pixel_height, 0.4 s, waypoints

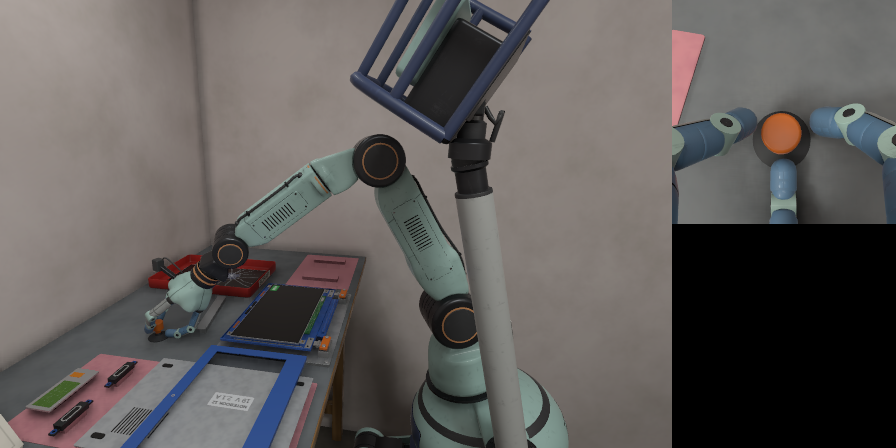R -381 430 718, -66 75 0, 37 33 87, 36, tips 0 -28 146, 24 13 146, -20 11 145. Base. Camera 435, 0 26 97, 100 -2 0

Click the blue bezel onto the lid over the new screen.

R173310041500500500505t500501500i500500500m495504503 B499500500
